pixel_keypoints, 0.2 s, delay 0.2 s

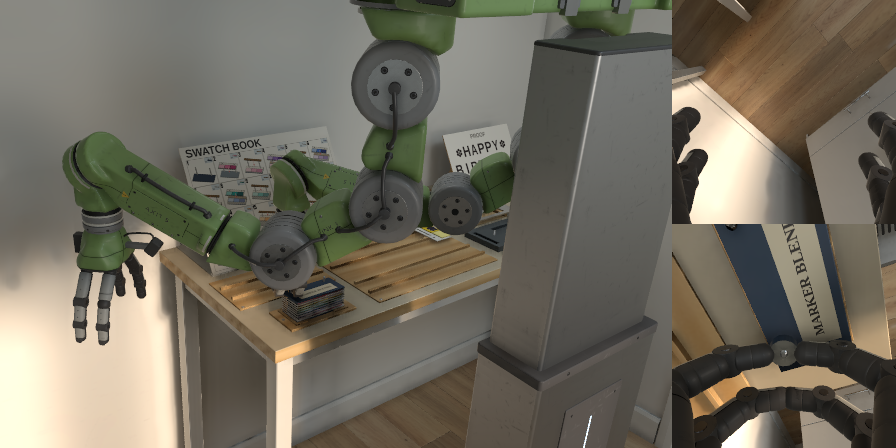R -106 139 1364, -11 92 37, 32 38 -87, 13, tips 18 -14 130, 18 15 130, -18 6 130, -18 -4 130. L -362 141 1087, -4 92 39, -13 38 -91, 126, tips 18 72 147, 18 -72 147, -18 -71 147, -18 71 147. Base. Camera 711, 4 -92 -39

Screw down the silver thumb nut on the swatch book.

R452519501446596497447602505t500516490i500477485m500478484r500523483 L270528500256664500296597500t500500500i500500500m500500500r500500500 B500500500
